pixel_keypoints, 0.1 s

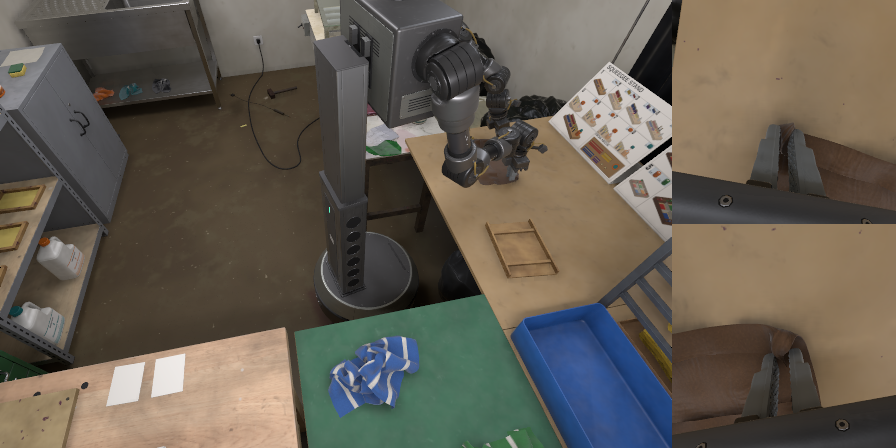R 693 -192 1425, 17 61 78, 13 77 -63, 12. L 715 -379 1572, 38 55 74, 12 77 -63, 10. Base. Camera 1864, -4 -63 -77

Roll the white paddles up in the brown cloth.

R679391502671423499673429504 L660338500662372503660367497 B500500500
